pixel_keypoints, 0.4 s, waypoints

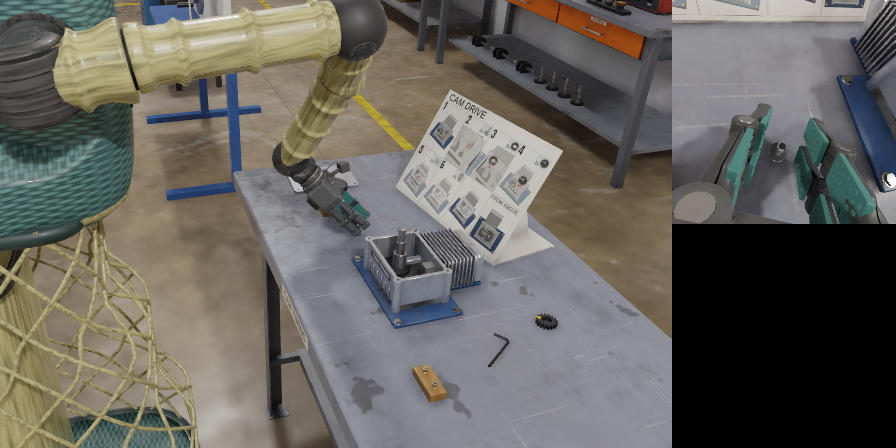R 54 -8 1669, 69 63 35, -4 52 -85, 34. Base. Camera 1757, 3 -86 -52

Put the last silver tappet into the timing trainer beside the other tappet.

R487446500521490491521498509 B500500501
